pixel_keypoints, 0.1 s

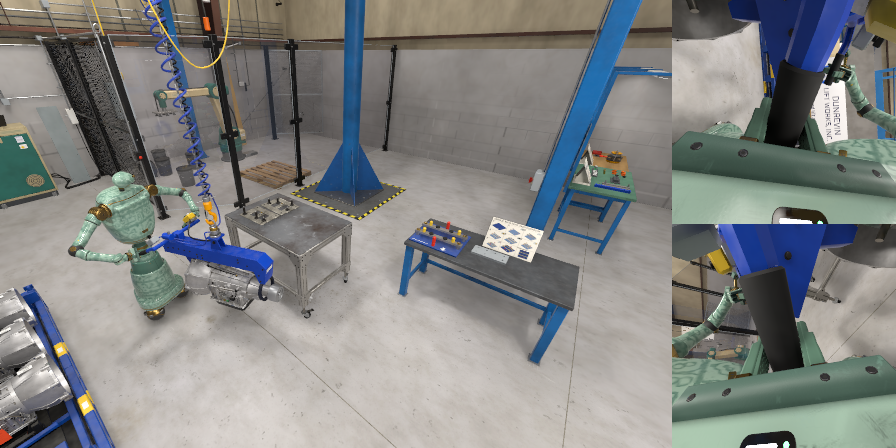R -1559 232 2383, 50 -18 85, 33 94 1, 33. L -1412 34 2720, -12 80 -59, -56 -54 -63, 33. Base. Camera 1616, 0 -86 -50

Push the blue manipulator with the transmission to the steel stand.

R296546499311539499313542499 L355489499350503503352504496 B507497500
